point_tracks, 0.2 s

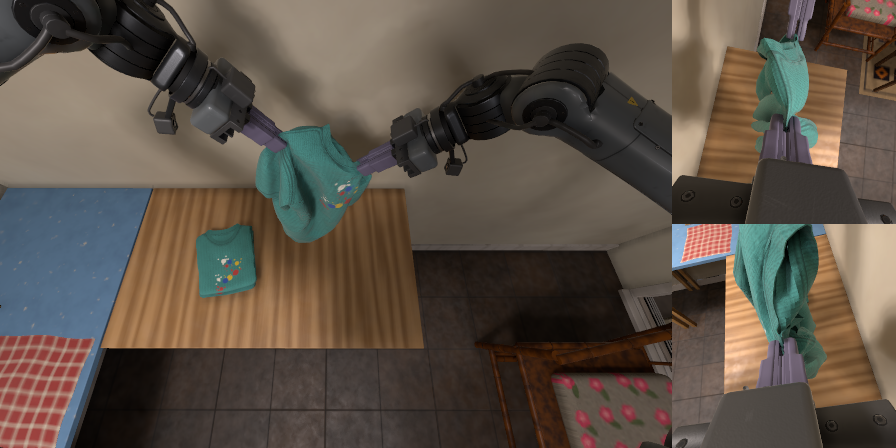R 56 -109 491, -77 26 59, 0 -91 41, 3. L -98 -138 431, 60 33 73, 0 91 -41, 4. Base. Head 0 66. Camera 925, 0 -41 -91
0: (426.7, 135.7, 0.421)
1: (365.0, 170.0, 0.487)
2: (364.5, 160.0, 0.496)
10: (206.0, 88.8, 0.343)
11: (275.0, 145.5, 0.426)
12: (276.3, 134.2, 0.436)
base: (0.000, 0.000, 0.000)
head: (0.000, 1.150)

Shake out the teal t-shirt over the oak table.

0: (423.7, 147.0, 0.446)
1: (361.5, 174.0, 0.501)
2: (361.1, 165.5, 0.509)
10: (209.0, 86.4, 0.340)
11: (280.1, 141.7, 0.421)
12: (281.1, 132.2, 0.429)
